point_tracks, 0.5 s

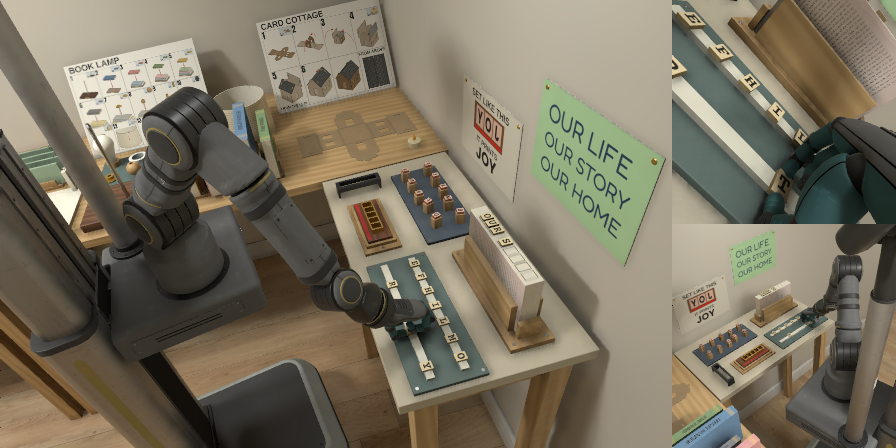R 138 199 823, 20 73 65, 96 -29 3, 8, tips 14 24 90, 15 52 91, 6 36 59. Base. Camera 713, -15 -74 -65
0: (404.6, 290.8, 0.745)
1: (404.2, 335.3, 0.823)
2: (418.7, 330.8, 0.824)
3: (0.014, 0.024, 0.090)
4: (0.015, 0.052, 0.091)
5: (0.006, 0.036, 0.059)
base: (0.000, 0.000, 0.000)

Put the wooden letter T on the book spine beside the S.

0: (413.5, 253.3, 0.697)
1: (414.2, 303.6, 0.775)
2: (425.4, 300.2, 0.776)
3: (0.015, 0.029, 0.089)
4: (0.016, 0.046, 0.089)
5: (0.006, 0.036, 0.054)
